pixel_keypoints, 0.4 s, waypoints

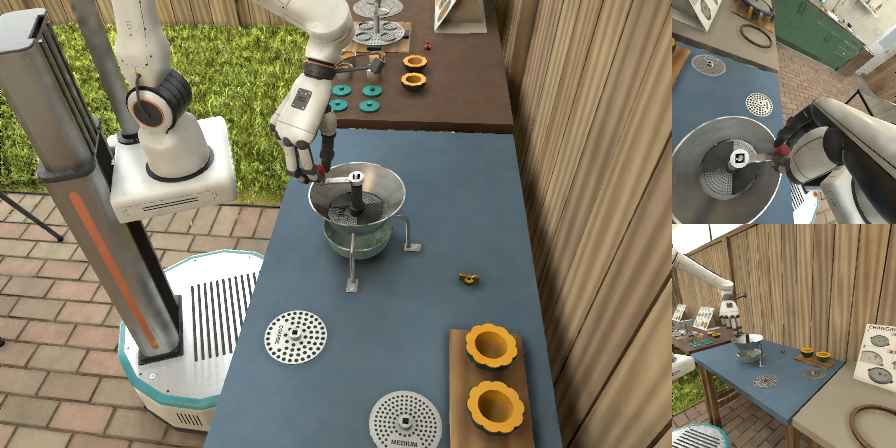R -35 -112 1113, 15 67 73, -59 65 -47, 13, tips 22 49 176, 34 83 178, 9 84 177, -14 61 79, -31 59 72. Base. Camera 923, -6 -71 -70

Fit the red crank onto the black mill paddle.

R476348506486416498481423503t503527490i496483493m499489495r500500500l501500500 B500500500
